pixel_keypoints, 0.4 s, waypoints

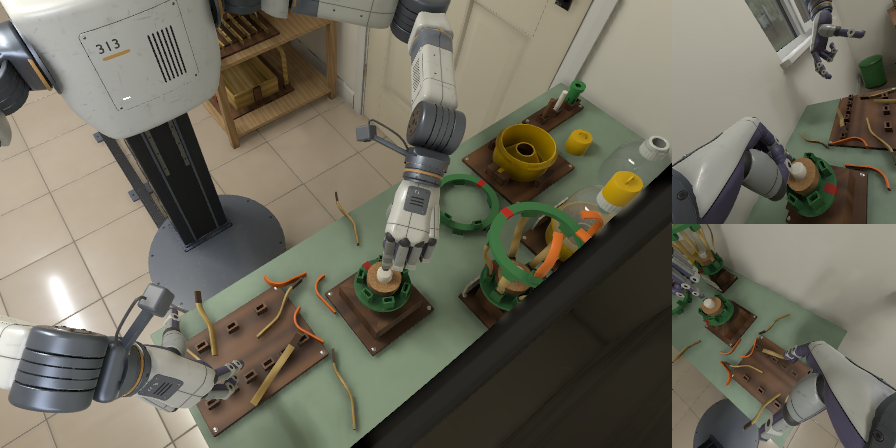R -186 167 644, -4 -17 99, 70 70 14, 96, tips 15 -12 123, 24 105 124, 6 106 125, -10 40 67, -22 39 60. L 85 61 742, -16 76 64, 20 -61 77, 0, tips 25 -47 82, 17 -51 126, 6 -43 76, -10 -40 72, -23 -38 63. Base. Camera 812, 0 -53 -85

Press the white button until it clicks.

R342741499337635499398716499t500500500i499500500m500500500r500500500l500500500 L570471510t497503498i500504499m500500499r500500495l500499497 B500500500
